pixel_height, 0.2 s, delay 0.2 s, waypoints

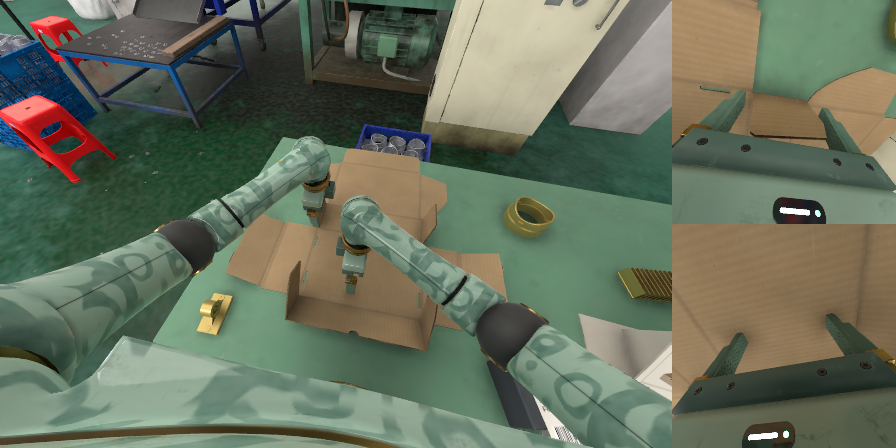R 46 593 287, -1 100 0, -20 0 -98, 109. L -44 560 461, 5 98 17, 19 -18 97, 100. Base. Head 11 54. Camera 608, 0 81 58, 100 0 0

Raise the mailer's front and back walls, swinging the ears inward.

R353269008500500500501 L318205068500499500500 B500500500 E497499
